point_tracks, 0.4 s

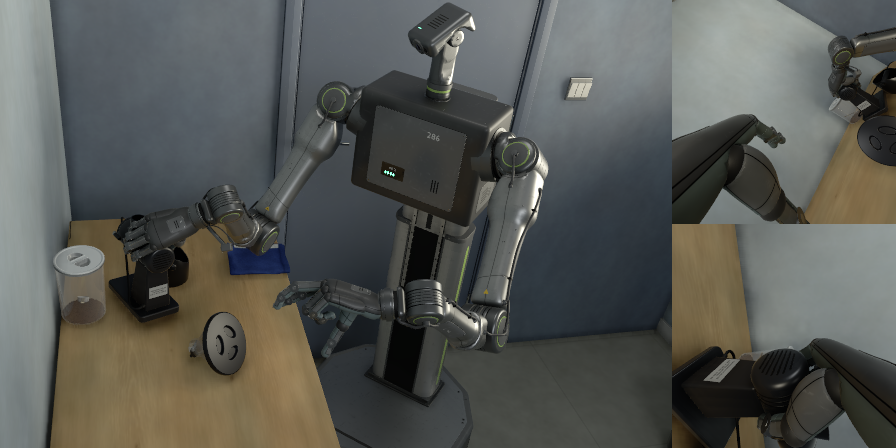R -467 67 1903, -60 35 72, -70 20 -68, 61, tips 29 17 148, 26 93 149, 5 97 150, -15 95 144, -33 92 130. L -63 205 1533, -73 65 21, 67 73 9, 114, tips 18 13 147, 28 -122 149, 8 -125 149, -12 -48 79, -26 -46 71. Camera 1300, 10 -84 -53
0: (168.7, 233.6, 1.817)
1: (161.2, 246.4, 1.931)
2: (132.9, 253.5, 1.876)
3: (0.029, 0.017, 0.148)
4: (0.026, 0.093, 0.149)
5: (0.005, 0.097, 0.150)
6: (-0.015, 0.095, 0.144)
7: (-0.033, 0.092, 0.130)
10: (347.8, 287.8, 1.507)
11: (326.2, 349.4, 1.539)
12: (280.9, 301.1, 1.526)
13: (0.018, 0.013, 0.147)
14: (0.028, -0.122, 0.149)
15: (0.008, -0.125, 0.149)
16: (-0.012, -0.048, 0.079)
17: (-0.026, -0.046, 0.071)

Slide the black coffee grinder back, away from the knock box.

0: (159.9, 220.6, 1.842)
1: (148.3, 234.1, 1.949)
2: (126.7, 241.3, 1.902)
3: (0.022, 0.059, 0.137)
4: (0.024, 0.069, 0.144)
5: (0.005, 0.084, 0.147)
6: (-0.014, 0.090, 0.144)
7: (-0.033, 0.091, 0.130)
10: (348.8, 287.7, 1.508)
11: (327.0, 349.3, 1.539)
12: (281.9, 300.9, 1.527)
14: (0.028, -0.124, 0.148)
17: (-0.025, -0.046, 0.071)
